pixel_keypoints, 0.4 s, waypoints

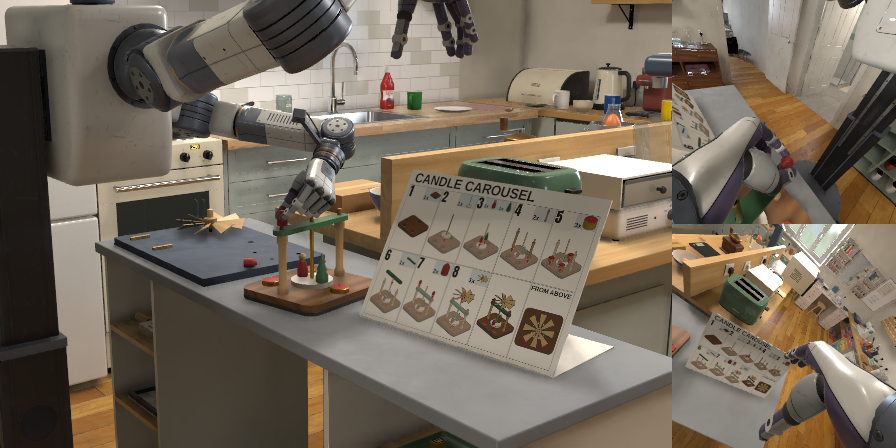R 136 -263 1372, 0 97 23, 80 -14 59, 96, tips 15 -12 123, 21 106 124, 4 106 125, -13 107 122, -28 104 102. L -101 -19 1750, -67 74 -7, -33 -20 92, 7, tips 15 -31 124, 16 -60 125, 6 -45 62, -10 -43 56, -22 -42 51. Base. Camera 563, 0 -97 -23

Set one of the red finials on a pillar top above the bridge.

R590128500 L488421500445487499449490502t502478492i504522491m500500500r500500500l500500500 B500500500
